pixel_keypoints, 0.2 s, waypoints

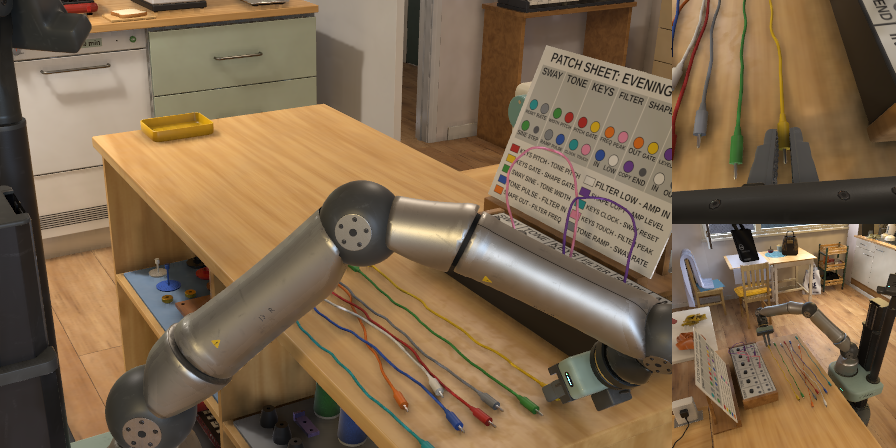R 292 218 1189, -33 41 85, 89 -18 43, 11. Base. Camera 677, 0 -92 -39

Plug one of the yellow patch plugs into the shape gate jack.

R772708502713749503725743499 B500500500
